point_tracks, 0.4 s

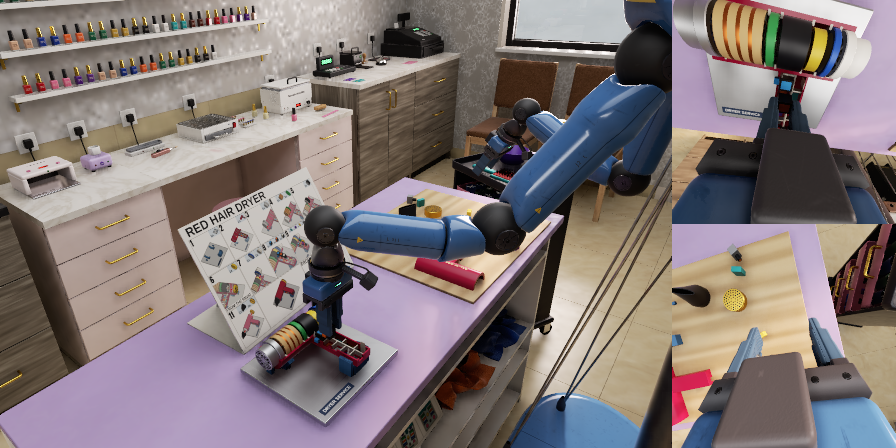R 468 -180 1557, -32 62 71, 70 -35 62, 68. L -11 202 986, 4 89 46, 63 -38 68, 19. Base. Camera 730, -4 -89 -46
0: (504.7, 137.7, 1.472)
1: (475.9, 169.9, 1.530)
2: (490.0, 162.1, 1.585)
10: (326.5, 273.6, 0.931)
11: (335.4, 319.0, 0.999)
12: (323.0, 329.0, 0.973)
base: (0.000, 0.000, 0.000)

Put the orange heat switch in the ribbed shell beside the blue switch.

0: (504.6, 137.6, 1.472)
1: (475.8, 169.9, 1.530)
2: (490.0, 162.2, 1.585)
10: (326.2, 279.4, 0.937)
11: (332.0, 326.5, 0.998)
12: (325.7, 331.7, 0.985)
